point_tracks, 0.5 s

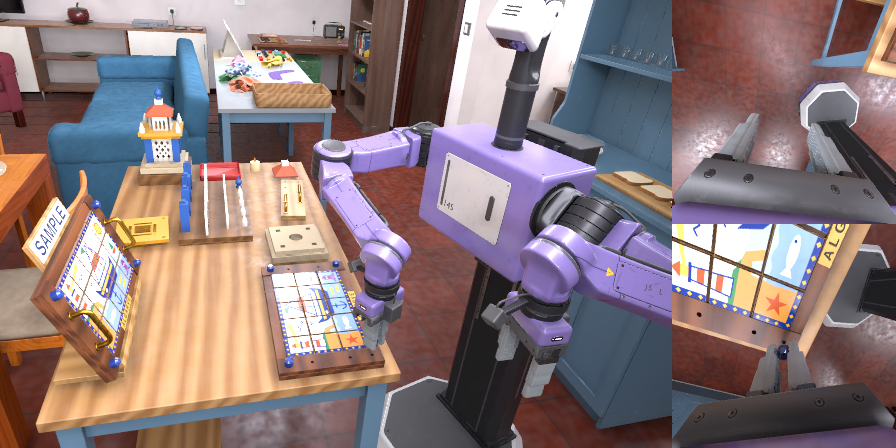R 79 238 981, -6 88 48, 72 -29 63, 16. L 288 231 752, -7 88 47, -23 -47 85, 67. Base. Camera 733, 6 -88 -48
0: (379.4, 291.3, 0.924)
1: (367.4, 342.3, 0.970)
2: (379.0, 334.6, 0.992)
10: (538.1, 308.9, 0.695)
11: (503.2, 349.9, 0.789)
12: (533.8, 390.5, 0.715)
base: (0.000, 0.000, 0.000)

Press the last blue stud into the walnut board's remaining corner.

0: (378.9, 296.1, 0.928)
1: (369.5, 344.9, 0.979)
2: (376.0, 340.5, 0.992)
10: (538.4, 309.1, 0.694)
11: (503.4, 350.1, 0.788)
12: (534.1, 390.8, 0.714)
